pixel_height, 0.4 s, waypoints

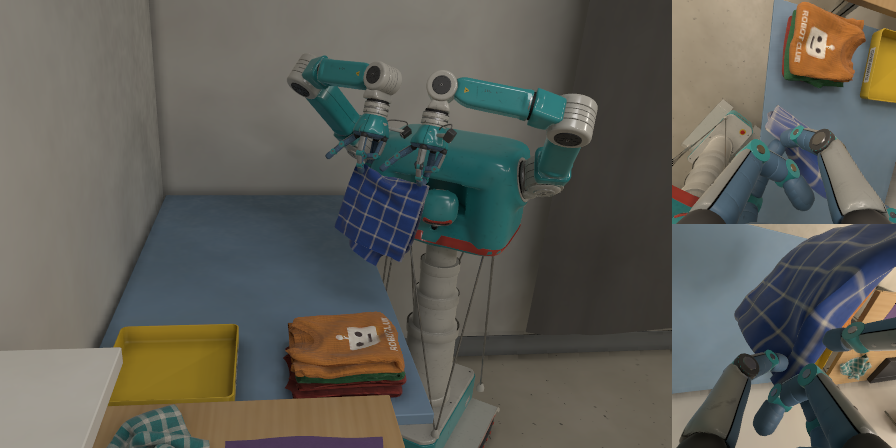R 83 415 1348, -17 94 -30, -46 -35 -82, 2, tips 0 -4 121, -17 0 79, 0 11 124, -98 0 106. L 209 418 1272, -17 94 -30, -46 -34 -82, 0, tips 0 5 121, -17 0 79, 0 -8 122, -98 0 106. Base. Camera 786, 2 38 92, 100 -4 0

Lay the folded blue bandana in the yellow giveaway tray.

R363168371500500500498t500506497i500500501m500491496r500500500 L420181368500500500500t500496498i500500500m500508496 B475487625
